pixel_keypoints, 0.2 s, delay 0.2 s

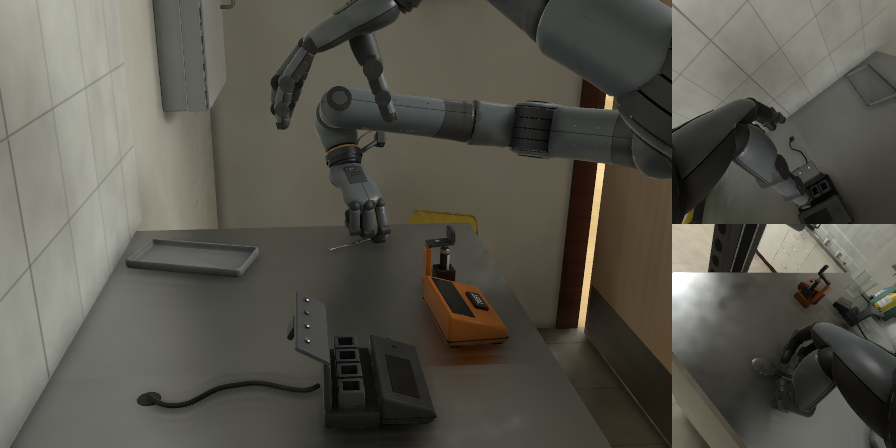R 54 28 1282, 1 93 36, 36 33 -87, 11, tips 17 27 108, 26 65 109, 6 44 75, -13 40 67. L 0 -127 820, 1 94 35, 100 -3 4, 96, tips 17 13 122, 29 -106 123, 6 -107 125, -18 -107 121. Camera 481, -1 -94 -35

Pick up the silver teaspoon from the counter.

R529429502526522500531529503t500500500i500501500m500500501r500499499 L498167500
